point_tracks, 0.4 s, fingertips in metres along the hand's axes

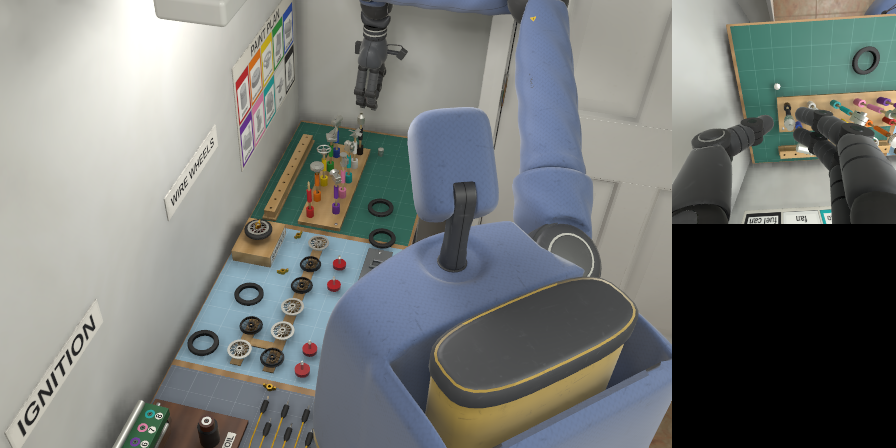R 95 -336 1997, -1 76 65, -37 60 -71, 27, tips 0 -25 177, 15 24 178, -15 24 178. Base. Camera 1249, 1 -75 -66
0: (372.8, 55.8, 1.919)
1: (373.6, 92.3, 2.014)
2: (367.7, 100.8, 1.981)
3 thumb: (0.000, -0.025, 0.177)
4 index: (0.015, 0.024, 0.178)
5 middle: (-0.015, 0.024, 0.178)
base: (0.000, 0.000, 0.000)

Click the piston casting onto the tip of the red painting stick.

0: (386.4, 86.7, 1.982)
1: (386.9, 120.5, 2.077)
2: (381.4, 129.4, 2.044)
